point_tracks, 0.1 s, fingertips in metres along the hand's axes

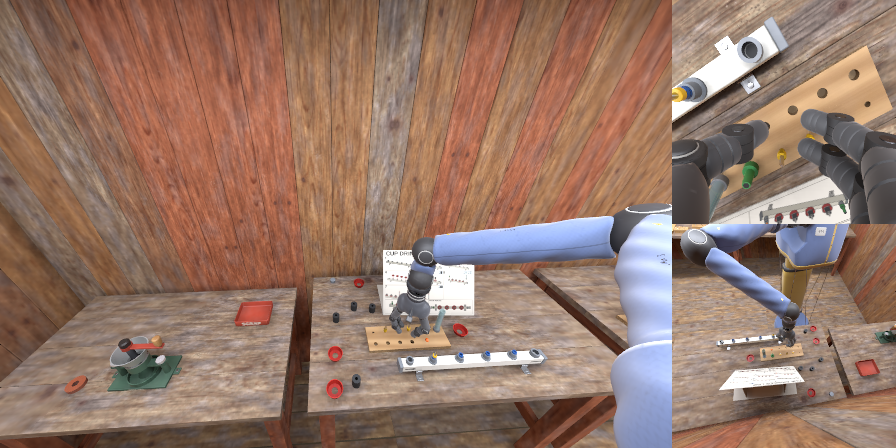R 271 401 852, -1 87 49, -85 -26 45, 28, tips 0 -26 177, 15 25 178, -15 25 178. Base. Camera 888, 0 -87 -50
0: (411.7, 306.8, 0.793)
1: (412.6, 331.5, 0.841)
2: (399.9, 325.4, 0.863)
3 thumb: (0.000, -0.026, 0.177)
4 index: (0.015, 0.025, 0.178)
5 middle: (-0.015, 0.025, 0.178)
base: (0.000, 0.000, 0.000)

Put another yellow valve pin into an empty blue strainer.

0: (397.5, 303.1, 0.835)
1: (399.4, 326.8, 0.883)
2: (387.6, 321.2, 0.905)
